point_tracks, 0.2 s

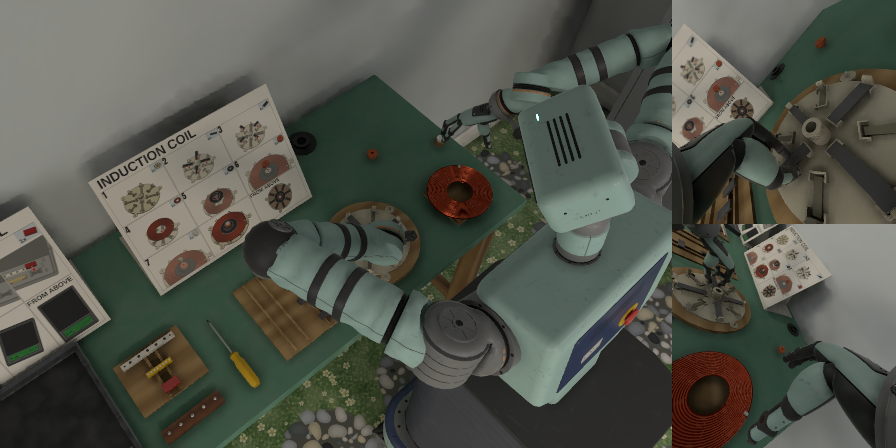R 296 -188 1362, 0 54 84, -97 -22 14, 81, tips 13 -10 103, 20 89 104, 5 90 105. L 42 59 1350, 0 53 85, 62 66 -42, 4, tips 13 -28 104, 13 -53 105, 6 -36 58. Base. Camera 1960, 0 -53 -84
0: (476.1, 102.7, 1.260)
1: (487.7, 144.5, 1.355)
2: (443.5, 135.5, 1.369)
3: (0.013, -0.010, 0.103)
4: (0.020, 0.089, 0.104)
5: (0.005, 0.090, 0.105)
10: (355.3, 220.8, 1.248)
11: (357.3, 253.1, 1.345)
12: (350.5, 245.7, 1.355)
13: (0.013, -0.028, 0.104)
14: (0.013, -0.053, 0.105)
15: (0.006, -0.036, 0.058)
base: (0.000, 0.000, 0.000)

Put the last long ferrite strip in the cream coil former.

0: (476.0, 102.7, 1.260)
1: (487.6, 144.5, 1.355)
2: (443.5, 135.5, 1.369)
10: (355.2, 220.7, 1.248)
11: (357.2, 253.1, 1.345)
12: (350.4, 245.6, 1.355)
13: (0.013, -0.027, 0.104)
14: (0.013, -0.054, 0.105)
15: (0.006, -0.036, 0.059)
